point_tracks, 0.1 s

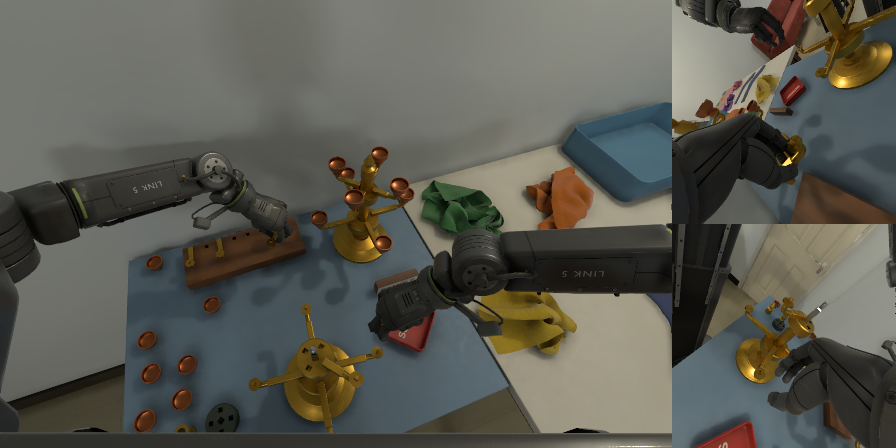R 100 182 544, 0 58 82, -97 21 -15, 20, tips 13 23 105, 20 56 105, 5 56 106, -8 34 55, -18 33 50. L -131 25 689, 3 46 89, -96 -23 15, 7, tips 12 -28 104, 21 -48 106, 5 -47 105, -9 -35 47, -18 -35 43. Base. Head 0 54. Camera 731, 0 -58 -81
0: (405.9, 302.9, 0.446)
1: (403.9, 325.6, 0.547)
2: (382.1, 331.7, 0.541)
3: (0.013, 0.023, 0.105)
4: (0.020, 0.056, 0.105)
5: (0.005, 0.056, 0.106)
6: (-0.008, 0.034, 0.055)
7: (-0.018, 0.033, 0.050)
10: (262.1, 206.7, 0.582)
11: (269.2, 233.0, 0.691)
12: (280.9, 236.0, 0.687)
13: (0.012, -0.028, 0.104)
14: (0.021, -0.048, 0.106)
15: (0.005, -0.047, 0.105)
16: (-0.009, -0.035, 0.047)
17: (-0.018, -0.035, 0.043)
base: (0.000, 0.000, 0.000)
head: (0.001, 0.950)

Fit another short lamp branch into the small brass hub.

0: (405.9, 302.6, 0.446)
1: (404.1, 325.3, 0.547)
2: (382.0, 331.6, 0.541)
5: (0.005, 0.056, 0.105)
10: (259.0, 216.1, 0.536)
11: (272.8, 243.4, 0.643)
12: (279.7, 248.9, 0.636)
13: (0.013, -0.039, 0.100)
14: (0.019, -0.041, 0.104)
15: (0.005, -0.042, 0.103)
head: (0.003, 0.949)
